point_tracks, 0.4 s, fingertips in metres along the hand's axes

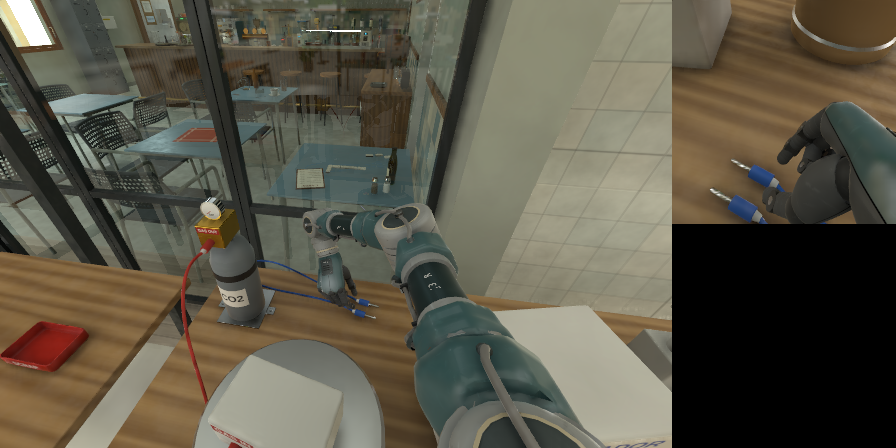R 44 199 761, 49 71 50, -20 66 -73, 14, tips 15 26 124, 15 67 125, 6 44 74, -10 40 66, -21 39 60. Base. Head -44 36. Camera 667, 0 -81 -59
0: (329.0, 269.3, 0.701)
1: (352.6, 292.3, 0.773)
2: (350.6, 303.0, 0.749)
3 thumb: (0.015, 0.026, 0.124)
4 index: (0.015, 0.067, 0.125)
5 middle: (0.006, 0.044, 0.074)
6 ring: (-0.010, 0.040, 0.066)
7 little: (-0.021, 0.039, 0.060)
base: (0.000, 0.000, 0.000)
head: (-0.770, 0.623)

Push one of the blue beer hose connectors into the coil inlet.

0: (334.3, 282.5, 0.720)
1: (356.8, 303.9, 0.792)
2: (354.9, 314.8, 0.768)
4 index: (0.015, 0.068, 0.125)
5 middle: (0.006, 0.043, 0.074)
7 little: (-0.021, 0.039, 0.059)
